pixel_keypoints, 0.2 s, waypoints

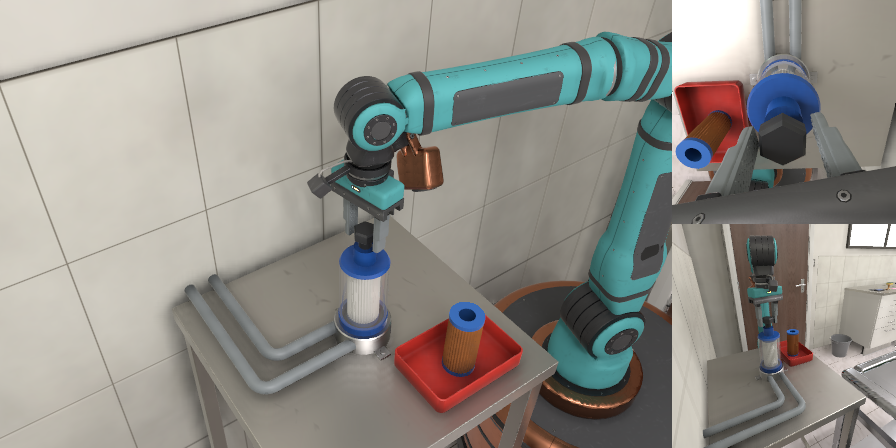R 47 18 1041, 0 76 65, -71 -46 54, 50. Camera 928, 0 -76 -65

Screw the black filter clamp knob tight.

R530425500549519513506511487
